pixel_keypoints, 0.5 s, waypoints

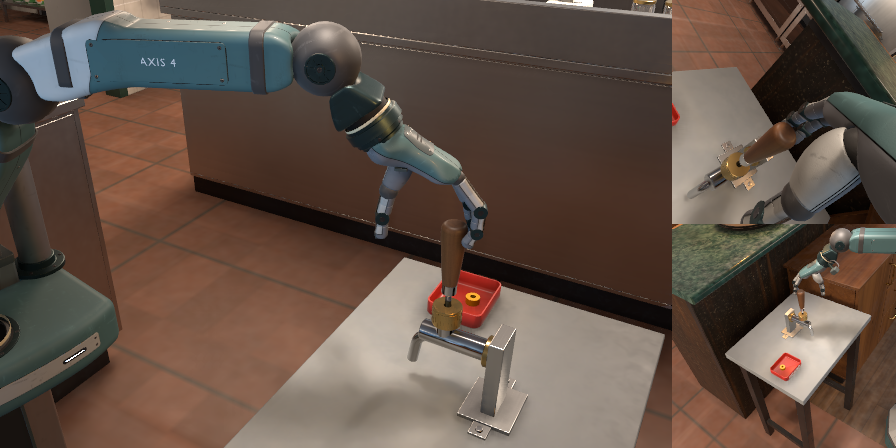R 105 8 801, 1 87 49, 99 6 -12, 90, tips 15 -4 124, 26 104 124, 6 98 125. Camera 1490, -1 -87 -49

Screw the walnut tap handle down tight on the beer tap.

R566369503519504502604512504t500501500i497488502m500499500
